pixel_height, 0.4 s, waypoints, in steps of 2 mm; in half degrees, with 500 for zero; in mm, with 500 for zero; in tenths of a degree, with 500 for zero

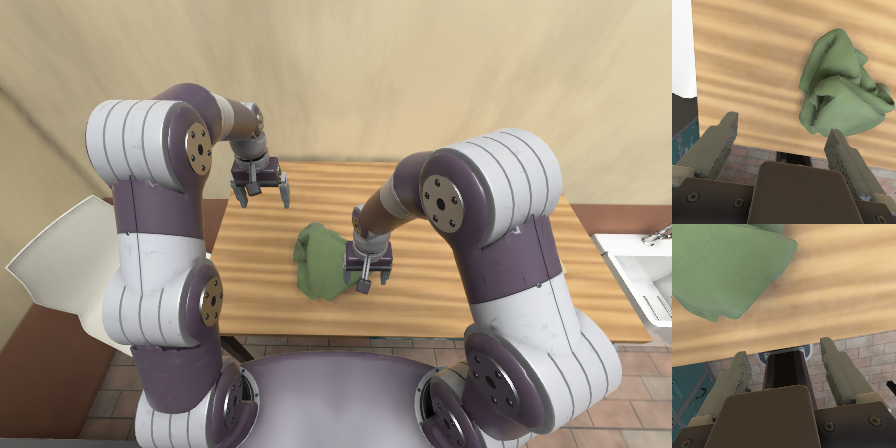R 70 635 319, 1 100 -1, 100 -1 -1, 75. L -174 541 479, 0 100 0, 100 0 -1, 94. Base. Camera 1605, 0 80 60, 100 0 0

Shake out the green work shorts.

R340280453500500501493 L264200532500500500500 B500500500
